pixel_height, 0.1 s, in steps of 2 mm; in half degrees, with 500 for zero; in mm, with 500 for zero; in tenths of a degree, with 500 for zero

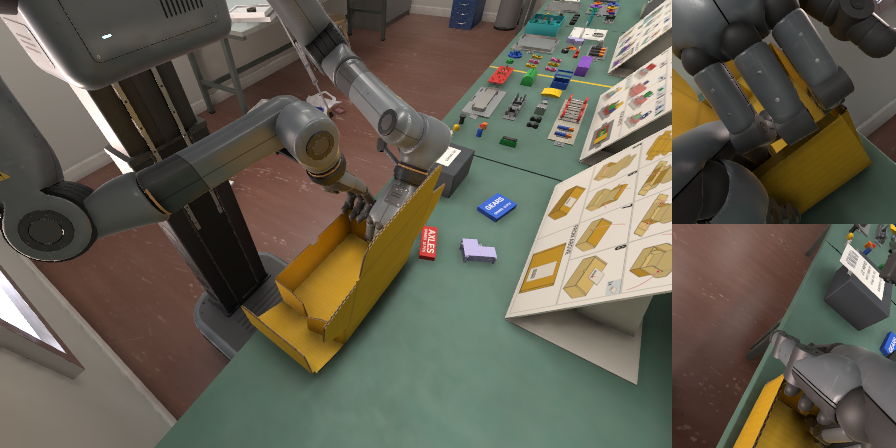R -29 462 431, -16 95 -28, 66 31 68, 0, tips 67 95 79, 27 81 105, 6 82 111, -16 79 106. L 66 521 432, 0 100 -1, 60 1 80, 6, tips 16 -40 123, 25 -62 124, 6 -64 124, -14 -64 121. Base. Camera 1347, -5 73 68, 100 6 0

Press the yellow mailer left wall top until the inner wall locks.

R334230432495501510500t501500500i500500500m500515504r500500500 L383239412500500501494t502494498i500504499m500500500r500501500 B500500500
